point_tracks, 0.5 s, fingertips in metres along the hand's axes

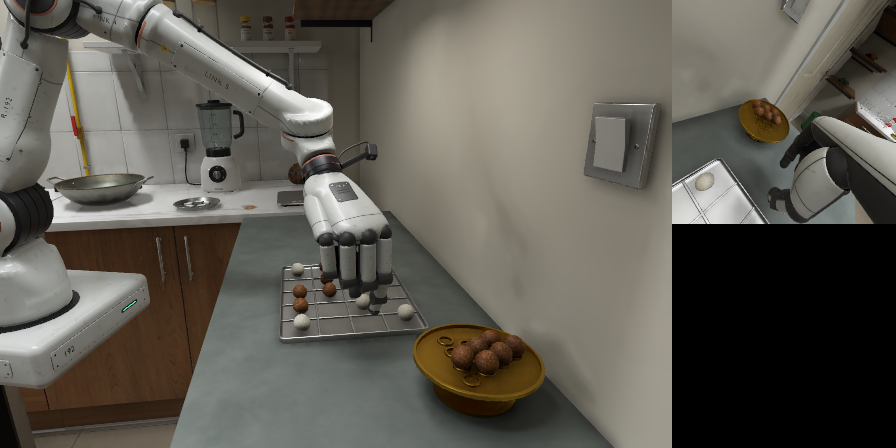R 44 110 669, 7 96 28, 42 23 -88, 21, tips 22 37 177, 22 97 178, 9 61 105, -14 57 94, -31 55 85. Base. Camera 397, -2 -96 -29
0: (359.3, 219.9, 0.635)
1: (356.9, 288.3, 0.688)
2: (369.6, 298.1, 0.651)
3 thumb: (0.022, 0.037, 0.177)
4 index: (0.022, 0.097, 0.178)
5 middle: (0.009, 0.061, 0.105)
6 ring: (-0.014, 0.057, 0.094)
7 little: (-0.031, 0.055, 0.085)
base: (0.000, 0.000, 0.000)

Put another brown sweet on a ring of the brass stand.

0: (308.2, 217.2, 0.727)
1: (305.5, 277.9, 0.778)
2: (317.9, 285.5, 0.746)
3 thumb: (0.022, 0.036, 0.177)
4 index: (0.022, 0.096, 0.178)
5 middle: (0.009, 0.062, 0.105)
6 ring: (-0.015, 0.057, 0.094)
7 little: (-0.030, 0.055, 0.084)
